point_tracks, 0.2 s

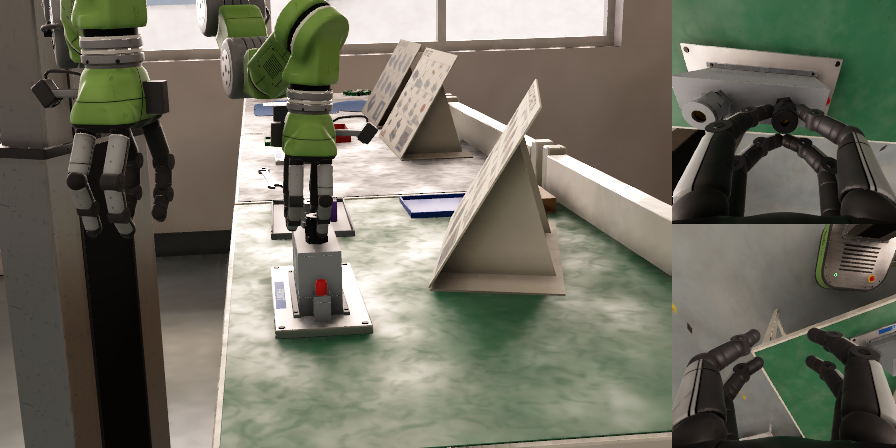R -212 -9 898, 3 97 25, 26 -25 93, 52, tips 18 -34 147, 18 34 146, -18 34 147, -18 -33 146. L -40 -1 1182, -4 97 24, 15 24 -96, 21, tips 20 19 147, 18 -18 146, -18 -7 142, -18 4 142. Base. Camera 412, -3 -97 -24
0: (115.3, 94.6, 0.868)
1: (108.0, 222.5, 0.865)
2: (142.4, 205.4, 0.932)
3: (0.018, -0.034, 0.147)
4: (0.018, 0.034, 0.146)
5: (-0.018, 0.034, 0.147)
6: (-0.018, -0.033, 0.146)
10: (307.6, 132.8, 1.153)
11: (306.6, 226.2, 1.162)
12: (303.0, 218.7, 1.202)
13: (0.020, 0.019, 0.147)
14: (0.018, -0.018, 0.146)
15: (-0.018, -0.007, 0.142)
16: (-0.018, 0.004, 0.142)
base: (0.000, 0.000, 0.000)

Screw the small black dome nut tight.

0: (114.9, 94.4, 0.868)
1: (107.6, 222.3, 0.865)
2: (142.1, 205.4, 0.932)
4: (0.018, 0.034, 0.147)
6: (-0.018, -0.034, 0.146)
10: (305.0, 132.6, 1.154)
11: (303.4, 225.7, 1.163)
12: (300.7, 219.1, 1.200)
13: (0.020, 0.020, 0.147)
14: (0.018, -0.019, 0.146)
15: (-0.018, -0.008, 0.142)
16: (-0.018, 0.005, 0.142)
